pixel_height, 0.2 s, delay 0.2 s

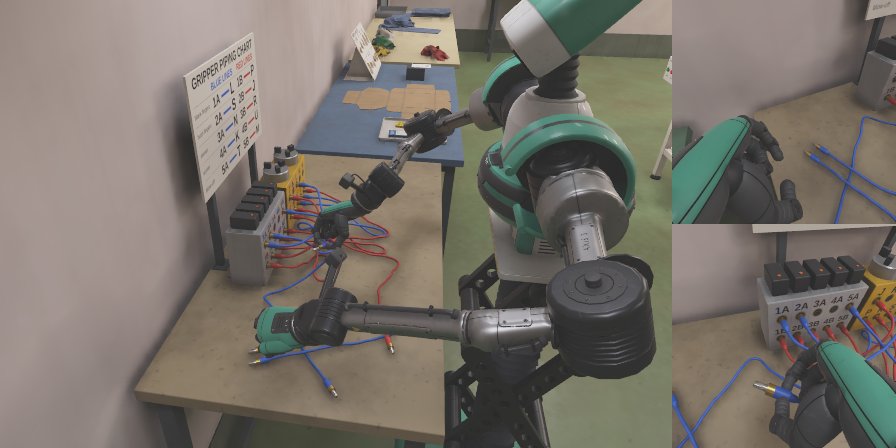R -30 667 964, -29 86 -43, -69 13 71, 1, tips 18 35 106, 19 56 108, 7 45 63, -10 43 56, -22 42 51. L -85 638 655, 10 87 49, 98 1 -21, 13, tips 18 -27 106, 17 -67 108, 6 -43 74, -10 -40 66, -22 -39 59. Base. Camera 818, 0 53 85, 100 0 0

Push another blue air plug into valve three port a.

R316234150496550496499t502520488i504481487m500500500r500500500l501499500 L289335180500500500501t500500500i500500500m500500500r500500500l500500500 B500500500
